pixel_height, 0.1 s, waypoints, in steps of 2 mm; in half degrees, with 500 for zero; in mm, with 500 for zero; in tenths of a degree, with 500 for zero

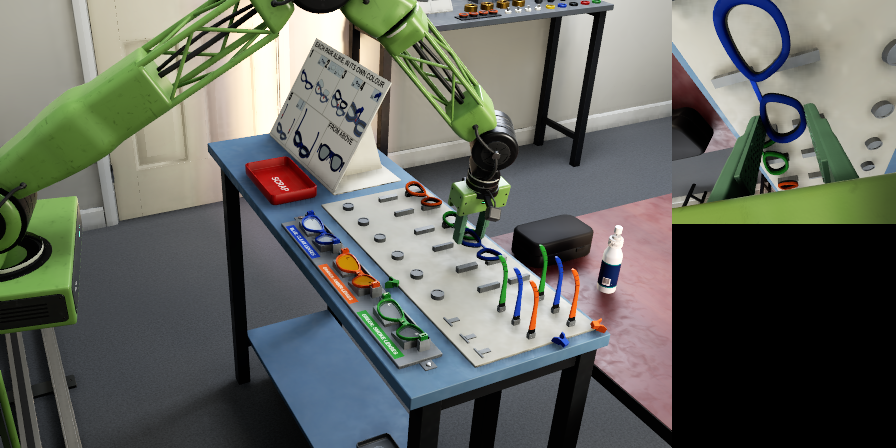R 280 802 1386, -7 98 18, -91 1 -42, 43. Base. Camera 1705, 0 49 87, 100 -1 0

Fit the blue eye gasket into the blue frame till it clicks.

R433228455500500500490 B500500501
